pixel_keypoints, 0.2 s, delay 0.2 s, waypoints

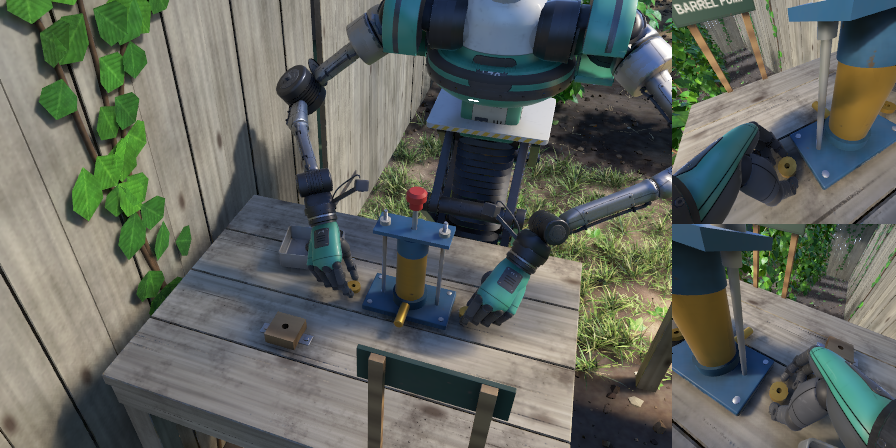R 32 123 1155, 44 75 49, -22 61 -76, 21, tips 15 21 125, 15 71 125, 6 43 75, -10 40 67, -22 39 60. L 257 171 1089, -33 58 74, 48 -57 67, 18, tips 15 -24 124, 15 -70 125, 6 -43 75, -10 -41 66, -22 -40 59. Base. Camera 833, -3 -78 -62

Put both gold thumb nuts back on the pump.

R488525503516580500512598504t500504500i500497500m500500499r500500500l500500500 L664582500633621497628637502t500495500i500507500m500500500r500500500l501500500 B500500500
